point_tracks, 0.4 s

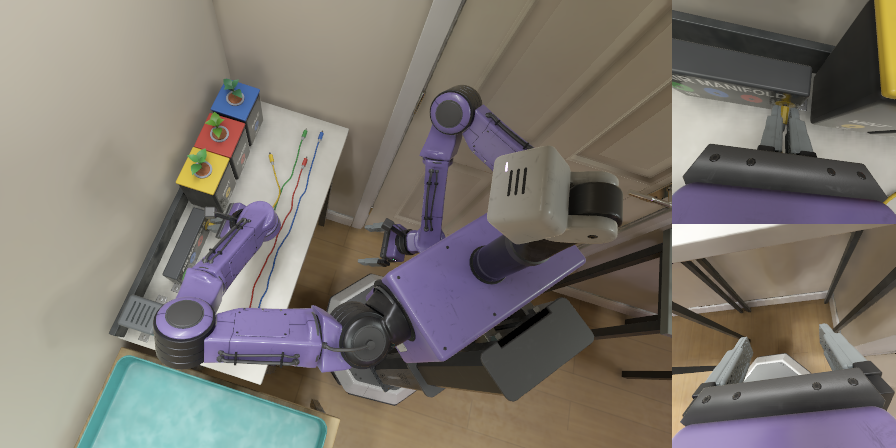R 91 61 1206, -72 9 69, 22 -92 34, 94. L -317 4 1095, -70 5 71, 29 -89 34, 11. Base. Camera 1967, 8 -33 -94
0: (400.6, 241.8, 1.123)
1: (362.6, 262.7, 1.187)
2: (370.1, 226.1, 1.226)
10: (239.2, 222.5, 1.010)
11: (217.0, 219.3, 1.100)
12: (212.4, 229.9, 1.090)
base: (0.000, 0.000, 0.000)

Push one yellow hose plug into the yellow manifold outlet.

0: (399.5, 241.5, 1.124)
1: (361.7, 262.4, 1.188)
2: (369.2, 225.9, 1.226)
10: (234.0, 221.5, 1.014)
11: (210.6, 219.6, 1.101)
12: (207.6, 226.3, 1.094)
